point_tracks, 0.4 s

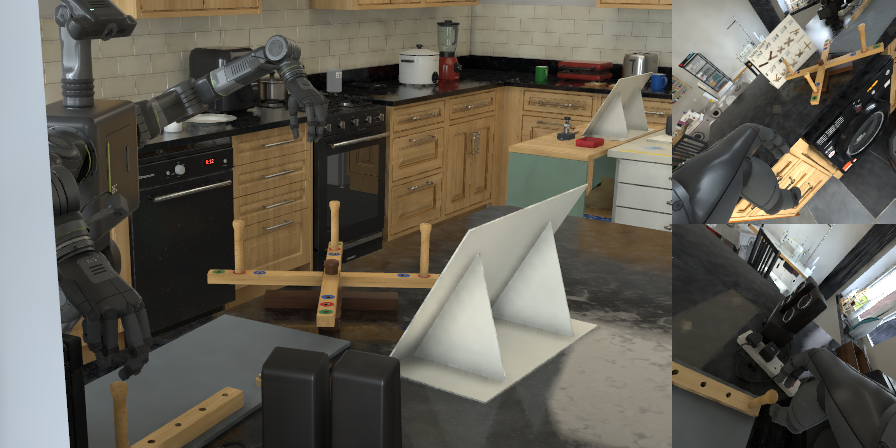R -269 170 1157, -1 97 25, 81 16 -57, 30, tips 15 24 124, 24 69 125, 6 69 125, -10 40 66, -21 39 60. L -77 -217 2291, 0 97 25, -64 -19 74, 49, tips 15 -15 124, 24 -79 125, 7 -79 126, -10 -40 66, -21 -39 59. Camera 625, 1 -97 -25
0: (111.5, 267.8, 1.127)
1: (102.8, 356.1, 1.172)
2: (130.4, 366.0, 1.143)
3: (0.015, 0.024, 0.124)
4: (0.024, 0.069, 0.125)
5: (0.006, 0.069, 0.125)
6: (-0.010, 0.040, 0.066)
7: (-0.021, 0.039, 0.060)
10: (303.3, 84.3, 2.261)
11: (294.8, 132.1, 2.316)
12: (312.4, 135.6, 2.265)
13: (0.015, -0.015, 0.124)
14: (0.024, -0.079, 0.125)
15: (0.007, -0.079, 0.126)
16: (-0.010, -0.040, 0.066)
17: (-0.021, -0.039, 0.059)

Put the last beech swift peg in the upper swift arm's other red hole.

0: (114.1, 266.7, 1.128)
1: (105.4, 355.0, 1.173)
2: (132.8, 364.7, 1.145)
5: (0.006, 0.068, 0.125)
7: (-0.021, 0.039, 0.059)
10: (303.3, 84.3, 2.261)
11: (294.8, 132.1, 2.317)
12: (312.4, 135.6, 2.265)
13: (0.015, -0.014, 0.124)
